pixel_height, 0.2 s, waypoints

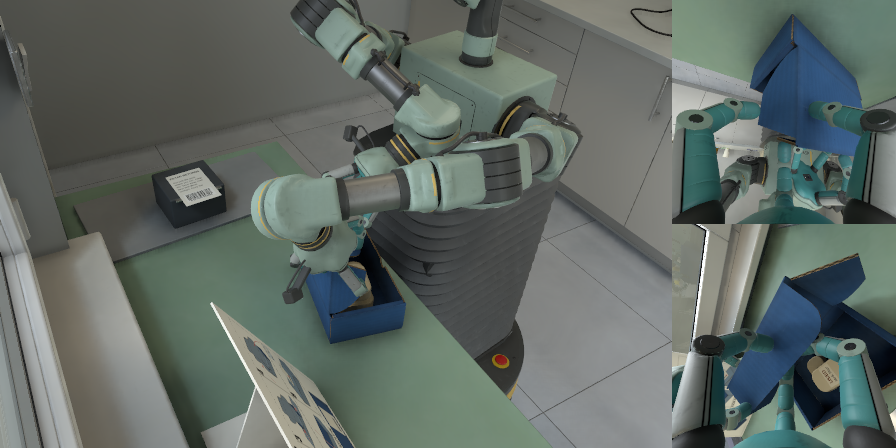R 12 663 847, -74 63 -24, 60 78 20, 22, tips 0 -21 133, 12 12 136, -14 12 135. L 42 671 722, 36 82 44, -93 33 14, 59, tips 0 38 140, 32 -19 139, -32 -18 141. Base. Camera 839, 2 63 78, 100 -4 0

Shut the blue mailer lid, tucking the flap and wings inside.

R326214172501500497541t500482505i521507504m480507504 L346266167499500501497t500499499i500500500m504503498 B500500500
